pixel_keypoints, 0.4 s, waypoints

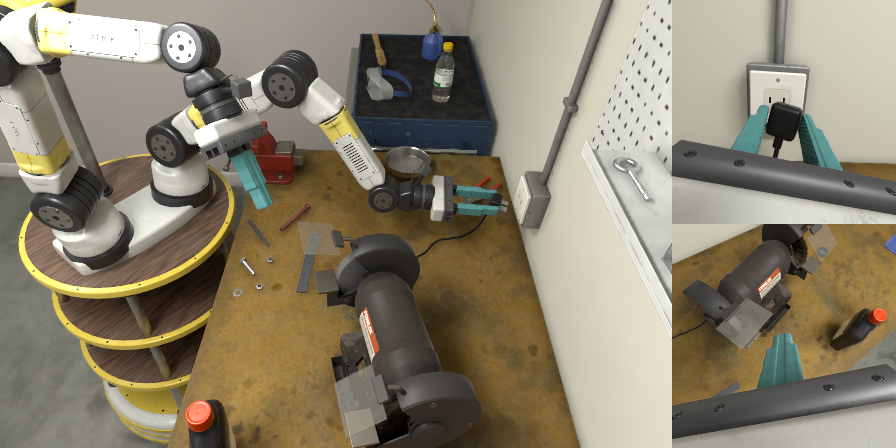R -122 -39 829, 39 89 21, -49 40 -77, 0. L 376 -52 1198, 99 9 -8, -12 79 -60, 40. Camera 930, -1 -73 -68

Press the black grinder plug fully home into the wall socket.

R395364500 L611465509662471502659452502
